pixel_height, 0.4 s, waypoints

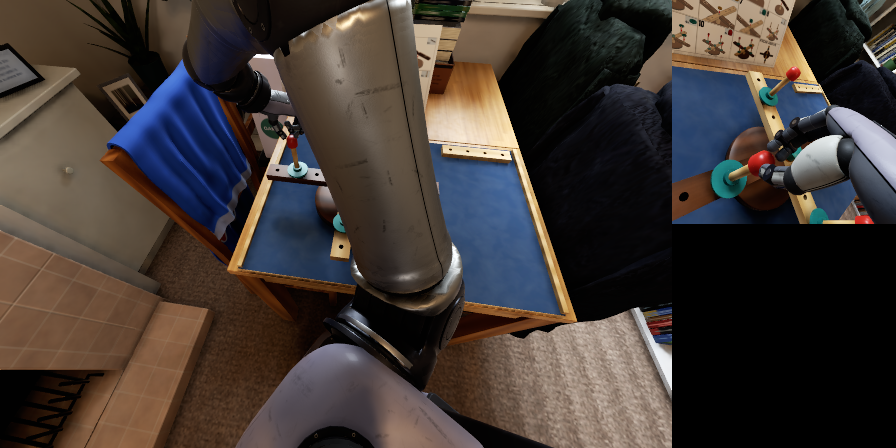R -100 353 440, -4 99 9, 91 0 42, 12, tips 13 26 105, 20 51 105, 6 51 105, -8 33 56. Base. Head -52 59. Camera 593, 0 86 51, 100 0 0

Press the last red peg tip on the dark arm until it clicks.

R288134234501500500495t500504500i499498500m500499500r500500499 B500500500 E500496
